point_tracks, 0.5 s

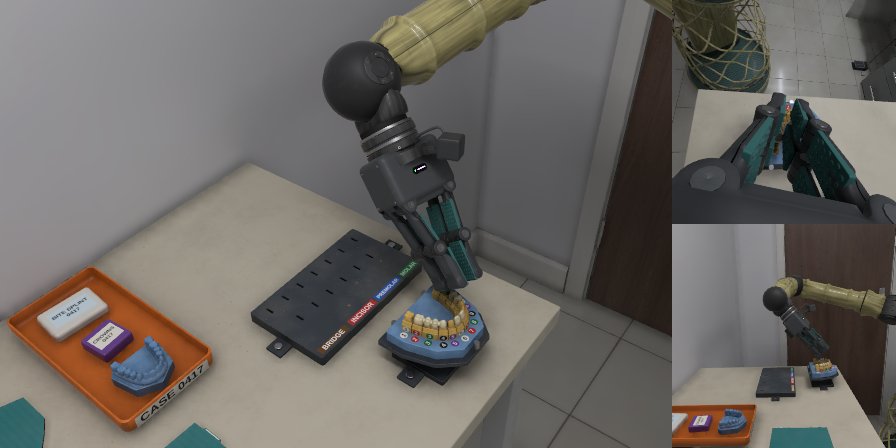R 129 51 759, 44 90 3, -81 41 -43, 10. Base. Camera 635, -6 -77 -63
0: (404.7, 171.6, 0.756)
1: (461.7, 263.7, 0.765)
2: (442.1, 275.3, 0.753)
base: (0.000, 0.000, 0.000)

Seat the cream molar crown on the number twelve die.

0: (405.3, 176.2, 0.761)
1: (461.3, 267.9, 0.770)
2: (442.9, 278.8, 0.758)
